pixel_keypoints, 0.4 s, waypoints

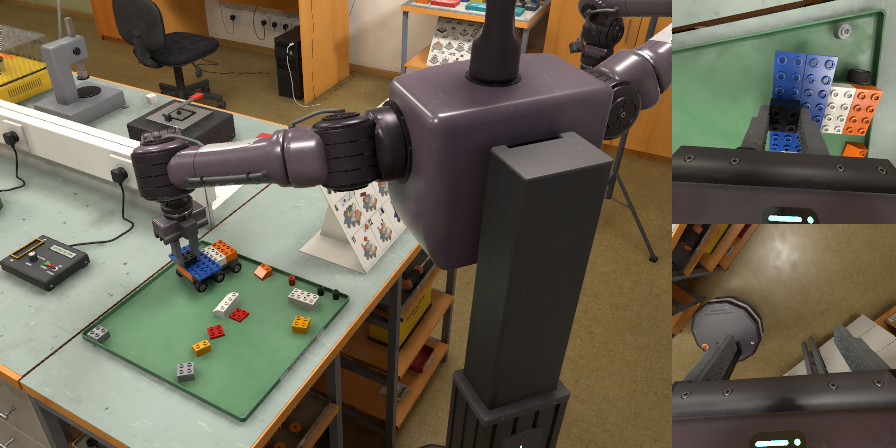R 579 -245 1494, 3 82 57, 95 -20 25, 110. L -340 74 1462, 2 82 58, 72 -41 56, 30. Base. Camera 970, -3 -82 -57

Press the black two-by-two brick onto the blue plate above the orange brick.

R757269500 L344491505356552499348558510 B500500500
